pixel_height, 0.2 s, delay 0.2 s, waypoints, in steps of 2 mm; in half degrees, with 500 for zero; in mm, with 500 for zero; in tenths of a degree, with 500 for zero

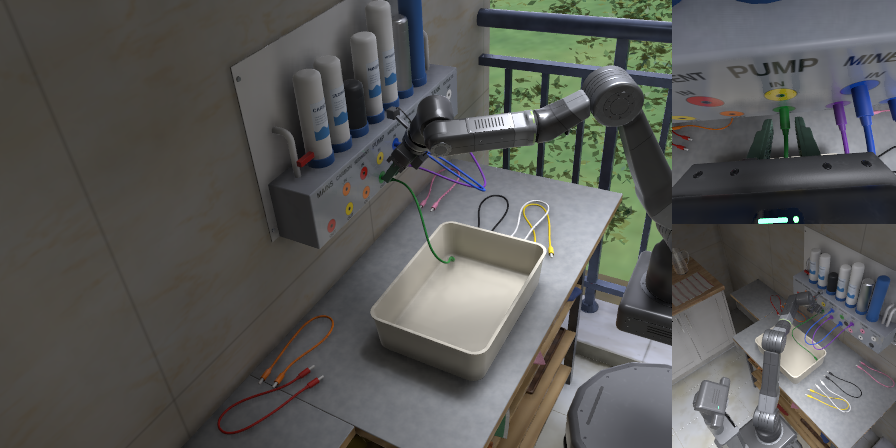R 28 852 1385, -49 81 32, 57 1 82, 28. Base. Camera 1992, -8 58 81, 99 13 0

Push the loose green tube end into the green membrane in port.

R402167585484502507500 B500500500
